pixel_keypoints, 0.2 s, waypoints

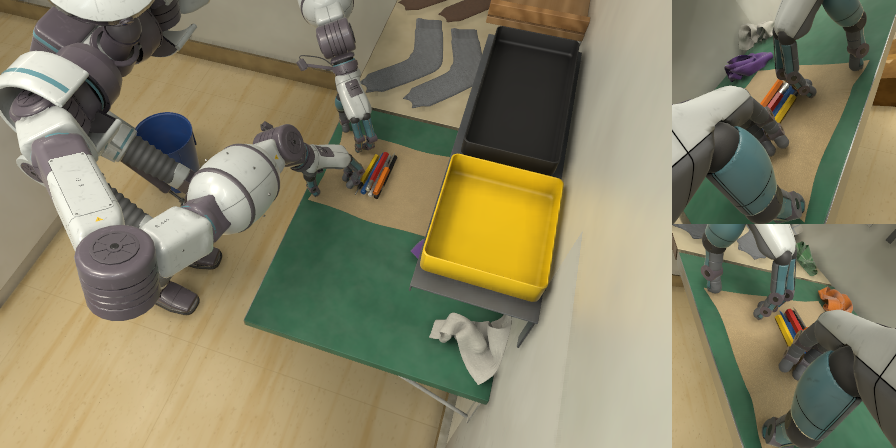R -9 -99 1393, 6 54 84, 92 -36 17, 64, tips 22 15 153, 30 98 154, 6 99 154. L 46 -232 1480, 4 61 79, -48 -69 55, 62, tips 21 -17 153, 30 -99 154, 6 -99 155. Base. Camera 1918, -1 -56 -83

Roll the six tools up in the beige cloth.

R492393502479450501512430502t500499500i500500500m500500500 L516317502509354504525385501t500500500i500501500m500500500 B500500500
